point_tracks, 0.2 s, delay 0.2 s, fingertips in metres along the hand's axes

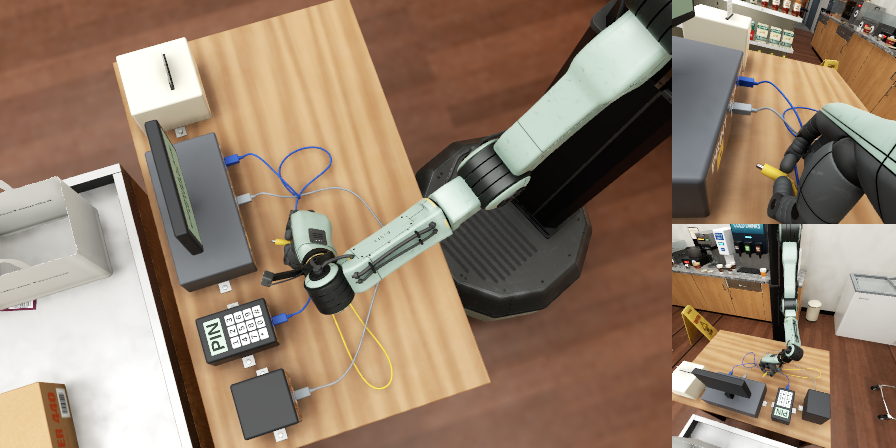R -95 38 1420, -33 22 92, 9 -96 26, 0, tips 23 42 130, 25 67 131, 8 54 76, -14 51 68. Base. Camera 1423, 0 -25 -97
0: (305.7, 229.5, 1.310)
1: (287.9, 246.4, 1.418)
2: (288.9, 236.9, 1.423)
3 thumb: (0.023, 0.042, 0.130)
4 index: (0.025, 0.067, 0.131)
5 middle: (0.008, 0.054, 0.076)
6 ring: (-0.014, 0.051, 0.068)
base: (0.000, 0.000, 0.000)

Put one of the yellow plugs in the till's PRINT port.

0: (302.3, 211.2, 1.306)
1: (286.9, 236.5, 1.410)
2: (284.0, 227.4, 1.415)
3 thumb: (0.026, 0.067, 0.114)
4 index: (0.030, 0.044, 0.115)
5 middle: (0.008, 0.053, 0.077)
6 ring: (-0.013, 0.051, 0.068)
